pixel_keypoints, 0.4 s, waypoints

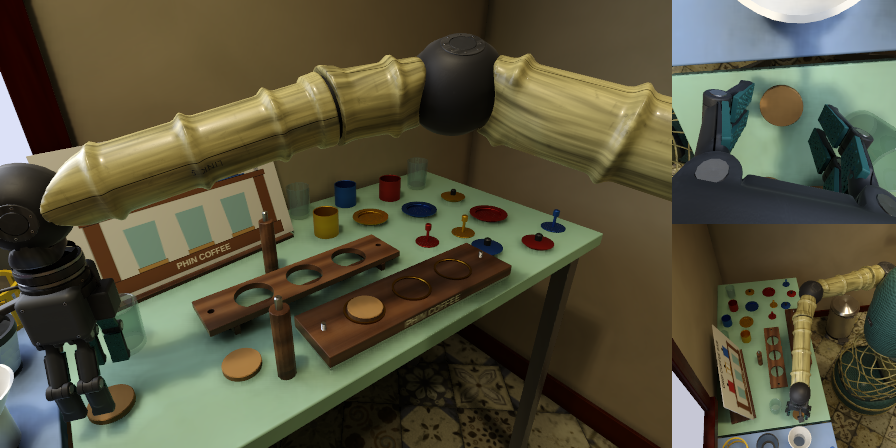R -294 190 497, 4 89 45, -24 -42 87, 73. Camera 433, -3 -89 -45

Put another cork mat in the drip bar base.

R231611502254772506273691498
